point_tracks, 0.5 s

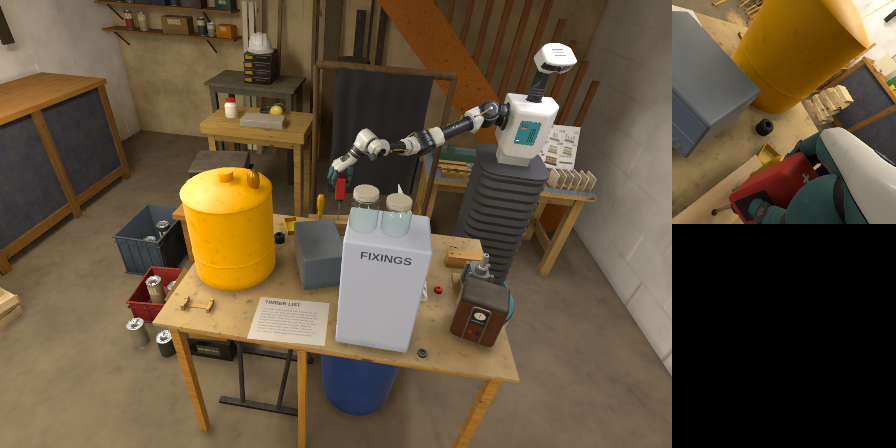R 18 -174 1621, -11 78 61, -91 16 -37, 31, tips 32 25 123, 19 74 126, 3 69 124, -13 63 120, -28 68 109. Base. Camera 1038, 5 -82 -57
0: (342.6, 158.7, 1.548)
1: (344.5, 182.4, 1.631)
2: (333.9, 183.9, 1.612)
3: (0.032, 0.025, 0.123)
4: (0.019, 0.074, 0.126)
5: (0.003, 0.069, 0.124)
6: (-0.013, 0.063, 0.120)
7: (-0.028, 0.068, 0.109)
base: (0.000, 0.000, 0.000)

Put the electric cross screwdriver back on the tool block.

0: (342.7, 168.0, 1.576)
1: (342.9, 191.2, 1.656)
2: (335.5, 192.3, 1.642)
3: (0.024, 0.060, 0.109)
4: (0.020, 0.048, 0.118)
5: (0.004, 0.059, 0.121)
7: (-0.027, 0.068, 0.109)
